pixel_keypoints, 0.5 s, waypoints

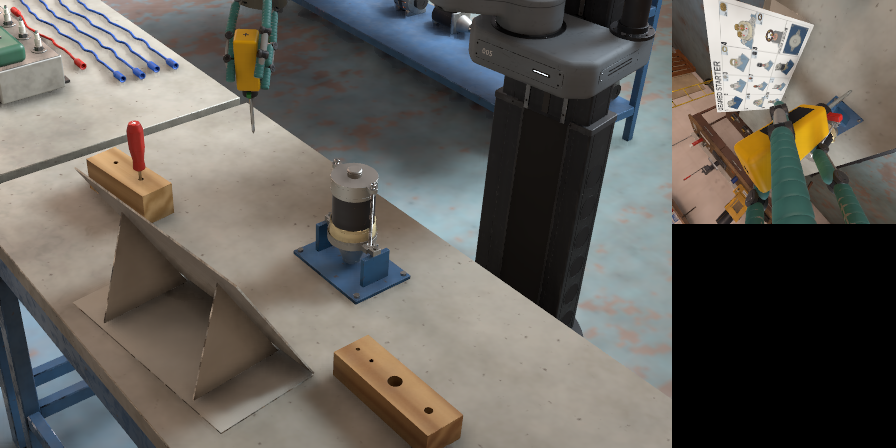R -147 -259 1780, -9 98 -15, -43 10 90, 59. Base. Camera 1953, 2 -82 -57

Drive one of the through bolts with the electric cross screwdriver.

R467179477488265477465287468
